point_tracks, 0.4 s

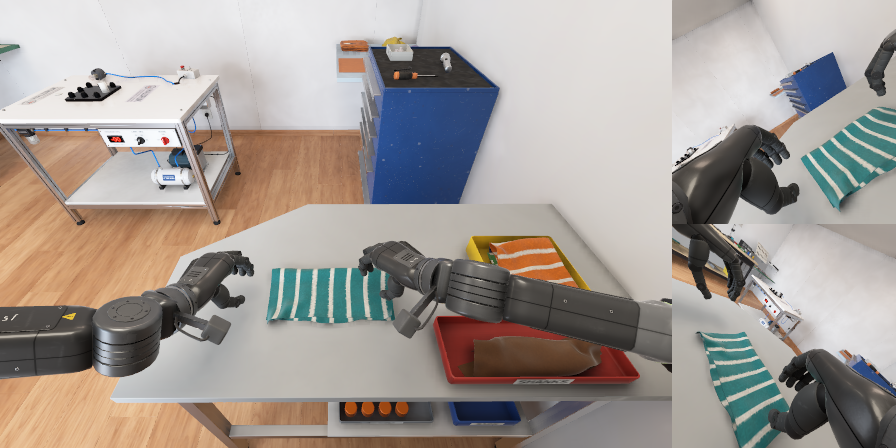R 78 113 582, -19 51 84, -56 -76 33, 40, tips 15 19 124, 21 74 125, 4 74 125, -12 75 121, -28 77 109. L -178 117 568, 23 40 89, -13 92 -38, 36, tips 15 -21 124, 21 -73 125, 4 -72 125, -13 -73 121, -28 -75 109. Base. Head 0 40. Camera 574, 0 -73 -68
0: (396.7, 254.7, 0.482)
1: (383.9, 293.1, 0.572)
2: (365.3, 268.1, 0.592)
3: (0.015, 0.019, 0.124)
4: (0.021, 0.074, 0.125)
5: (0.004, 0.074, 0.125)
6: (-0.012, 0.075, 0.121)
7: (-0.028, 0.077, 0.109)
10: (202.5, 267.2, 0.461)
11: (238.2, 299.0, 0.557)
12: (245.5, 269.8, 0.578)
13: (0.015, -0.021, 0.124)
14: (0.021, -0.073, 0.125)
15: (0.004, -0.072, 0.125)
16: (-0.013, -0.073, 0.121)
17: (-0.028, -0.075, 0.109)
base: (0.000, 0.000, 0.000)
head: (0.001, 0.697)

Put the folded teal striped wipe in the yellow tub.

0: (377.4, 243.2, 0.498)
1: (372.6, 287.2, 0.581)
2: (349.0, 268.1, 0.599)
7: (-0.027, 0.077, 0.109)
10: (181.4, 252.3, 0.461)
11: (224.6, 291.4, 0.547)
12: (233.1, 262.5, 0.573)
